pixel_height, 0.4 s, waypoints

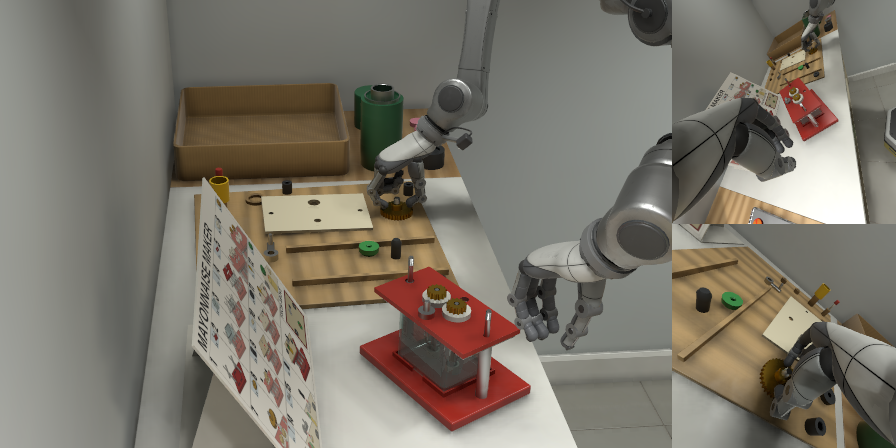R 117 901 1681, -1 100 0, -99 -1 -14, 19, tips 16 26 122, 17 75 123, 6 47 80, -11 43 71. L 260 677 955, 0 100 -1, 60 0 -80, 14, tips 16 -35 134, 25 -66 135, 6 -66 135, -11 -66 131. Base. Camera 925, 0 49 87, 100 0 0

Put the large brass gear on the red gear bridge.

R396205025500500500491t501506500i501494500m500500500r500500500 L557330248500500500501t500500500i500500500m500500500r500500500 B500500500
